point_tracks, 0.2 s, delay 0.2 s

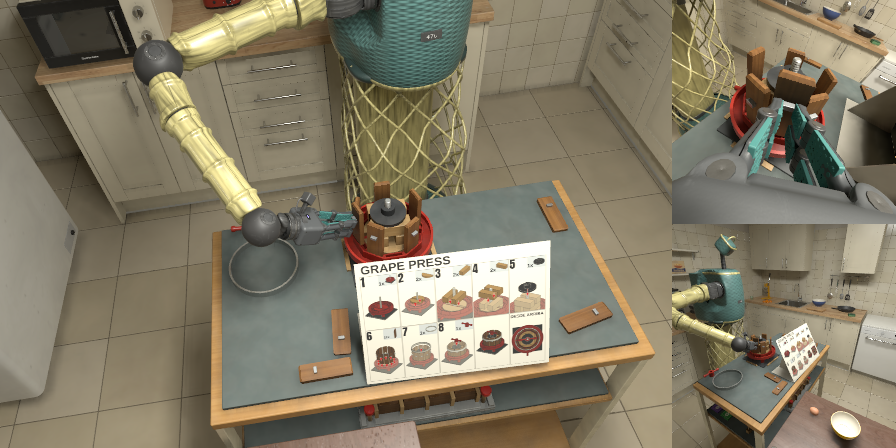R 22 2 1401, 82 -3 57, 44 67 -60, 15. Base. Camera 2110, -8 -65 -76
0: (302.3, 225.1, 1.332)
1: (340.8, 219.0, 1.411)
2: (347.1, 228.5, 1.390)
base: (0.000, 0.000, 0.000)

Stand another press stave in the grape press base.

0: (305.1, 230.1, 1.349)
1: (344.1, 224.1, 1.424)
2: (349.0, 231.4, 1.407)
